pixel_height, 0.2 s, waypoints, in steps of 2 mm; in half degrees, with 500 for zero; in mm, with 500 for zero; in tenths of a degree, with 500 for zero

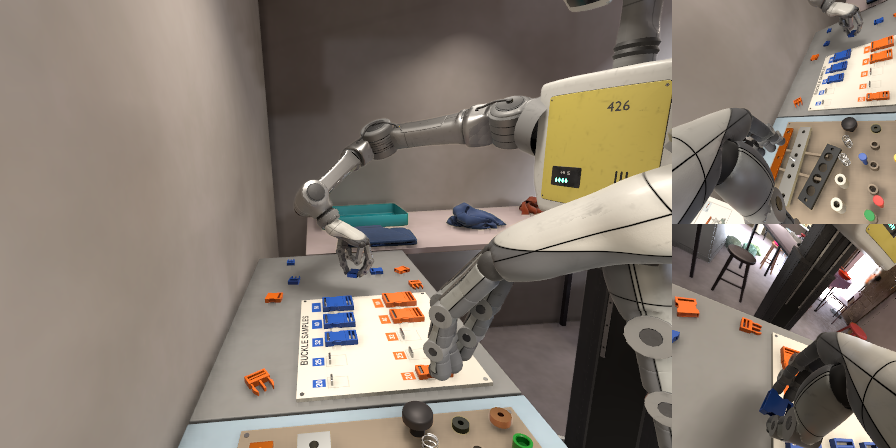R 38 348 900, 0 100 1, 94 0 -33, 23, tips 15 28 134, 25 68 135, 6 68 136, -11 45 61. L 133 159 195, 0 100 0, 74 0 -67, 104, tips 9 10 133, 25 -112 135, 6 -113 135, -11 -113 131. Base. Camera 1224, -1 23 97, 100 4 0

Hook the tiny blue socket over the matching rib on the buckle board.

R350288438499546500485t501512497i499494498m500495498r500501499 L550382533 B500500500
